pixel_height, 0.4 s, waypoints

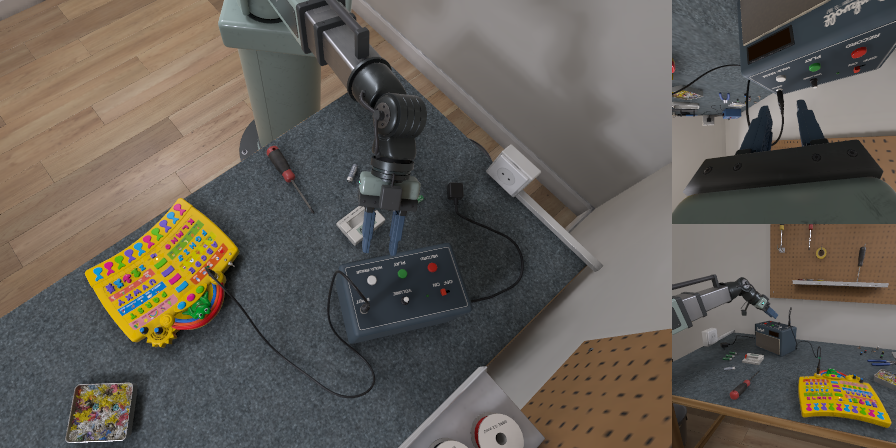R 106 663 218, -8 65 -76, 100 2 -8, 36. Camera 900, 4 93 36, 100 -5 0

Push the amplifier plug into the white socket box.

R424176230499497499526
